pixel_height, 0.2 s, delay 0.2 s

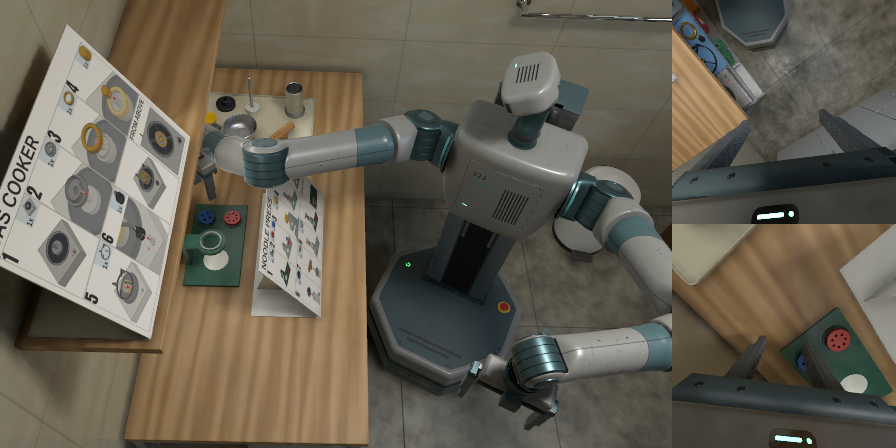R -345 1437 1055, 1 100 -1, 66 -1 -75, 67. L 360 1158 328, 0 100 0, 89 0 -45, 128. Base. Camera 1505, 3 84 54, 100 -4 0

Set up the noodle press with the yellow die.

R204158069500520501500 L495406347500500500500 B500500500
